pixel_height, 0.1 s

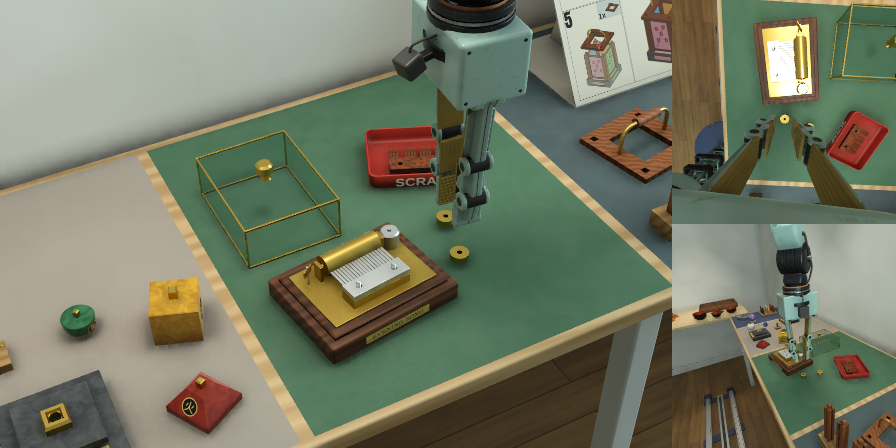R 114 752 911, -1 100 0, -36 0 93, 32. Camera 862, -2 66 75, 100 4 0

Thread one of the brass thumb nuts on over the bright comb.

R462205090500475499500
